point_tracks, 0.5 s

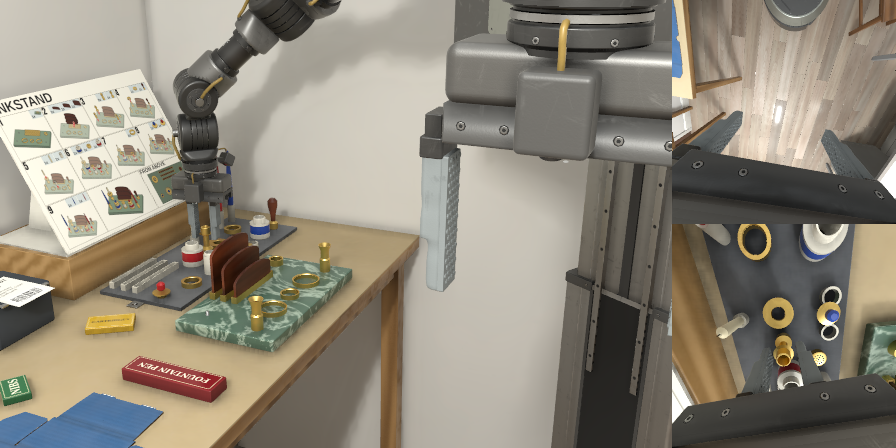R -263 17 1556, 2 94 34, 96 8 -28, 33. L 111 31 393, 1 94 34, 89 15 -43, 110. Base. Camera 1398, -1 -94 -34
0: (200.0, 174.1, 1.515)
1: (192.9, 230.1, 1.563)
2: (216.5, 232.4, 1.548)
10: (576.5, 43.1, 0.351)
11: (692.7, 307.9, 0.365)
12: (432.7, 261.8, 0.420)
base: (0.000, 0.000, 0.000)

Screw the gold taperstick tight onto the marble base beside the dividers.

0: (200.1, 175.3, 1.515)
1: (196.0, 231.6, 1.562)
2: (213.4, 233.2, 1.551)
10: (578.1, 43.2, 0.351)
11: (694.1, 308.1, 0.365)
12: (433.8, 261.9, 0.420)
